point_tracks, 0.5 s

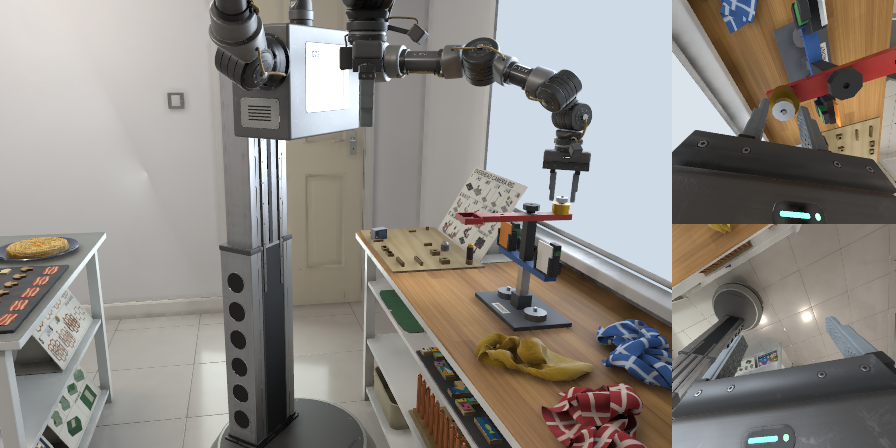R 50 -183 958, -1 97 26, -3 26 -97, 110. L 594 -72 1474, -1 97 25, -92 -11 37, 40. Base. Camera 629, 0 -97 -26
0: (365.9, 41.8, 0.927)
1: (363.7, 112.9, 1.021)
2: (365.5, 118.5, 0.895)
10: (566.6, 149.9, 1.444)
11: (549.1, 194.6, 1.485)
12: (573.6, 196.7, 1.463)
base: (0.000, 0.000, 0.000)

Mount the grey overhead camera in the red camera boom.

0: (365.9, 41.7, 0.927)
1: (363.7, 112.9, 1.021)
2: (365.5, 118.5, 0.895)
10: (568.3, 132.4, 1.433)
11: (550.6, 178.0, 1.474)
12: (575.3, 179.8, 1.451)
